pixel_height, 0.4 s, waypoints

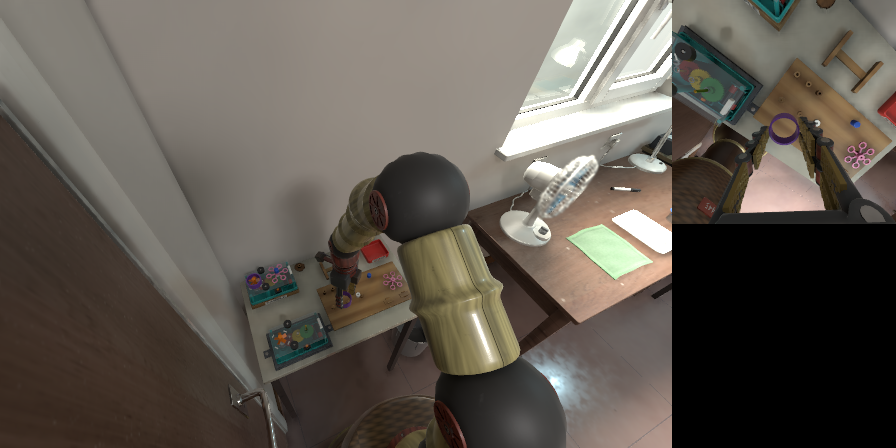R 29 860 465, 2 100 0, 44 -1 90, 47. Camera 978, 0 74 67, 100 0 0

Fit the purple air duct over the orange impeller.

R297316151499500501494
